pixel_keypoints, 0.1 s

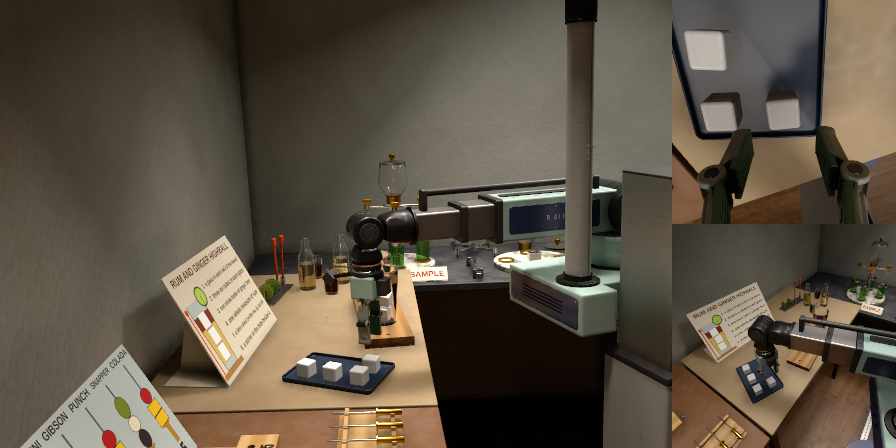R 74 236 1466, 6 98 19, 43 -20 88, 49. Base. Camera 614, -6 -98 -20

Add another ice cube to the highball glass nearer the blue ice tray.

R530596502528683502539667503 B500500500
